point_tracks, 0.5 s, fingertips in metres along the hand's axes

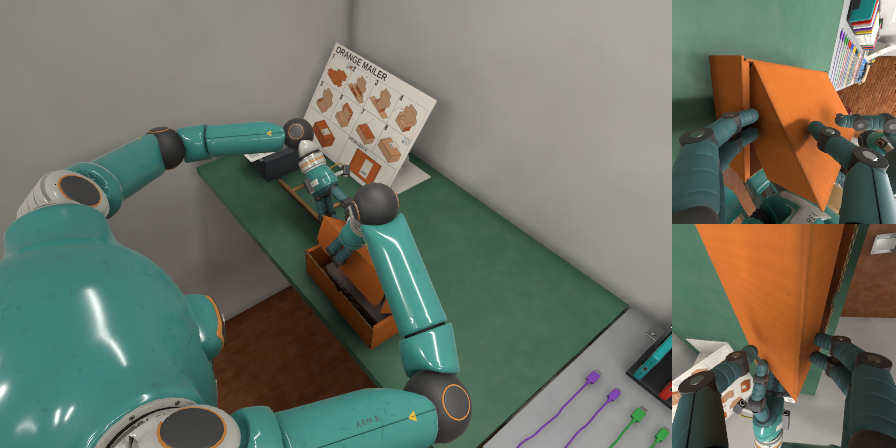R 39 45 935, -10 31 94, -82 52 -26, 59, tips 0 -38 146, 12 39 147, -12 37 146. L 21 7 1026, 45 89 -1, 41 -22 -89, 55, tips 0 36 145, 12 -36 147, -12 -36 147. Base. Camera 840, 2 -71 -70
0: (362.9, 226.8, 0.821)
1: (369.2, 234.7, 0.945)
2: (338.1, 255.1, 0.925)
3 thumb: (0.000, -0.038, 0.146)
4 index: (0.012, 0.039, 0.147)
5 middle: (-0.012, 0.037, 0.146)
10: (319.9, 178.5, 1.027)
11: (351.5, 222.4, 0.993)
12: (337.3, 229.5, 1.059)
13 thumb: (0.000, 0.036, 0.145)
14 index: (0.012, -0.036, 0.147)
15 middle: (-0.012, -0.036, 0.147)
base: (0.000, 0.000, 0.000)

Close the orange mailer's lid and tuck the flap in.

0: (363.3, 239.4, 0.847)
1: (367.6, 247.2, 0.970)
2: (337.7, 266.2, 0.948)
4 index: (0.012, 0.035, 0.146)
5 middle: (-0.012, 0.037, 0.147)
10: (320.5, 180.7, 1.031)
11: (354.2, 223.5, 0.987)
12: (335.3, 232.6, 1.073)
13 thumb: (0.000, 0.042, 0.145)
14 index: (0.012, -0.057, 0.146)
15 middle: (-0.012, -0.051, 0.146)
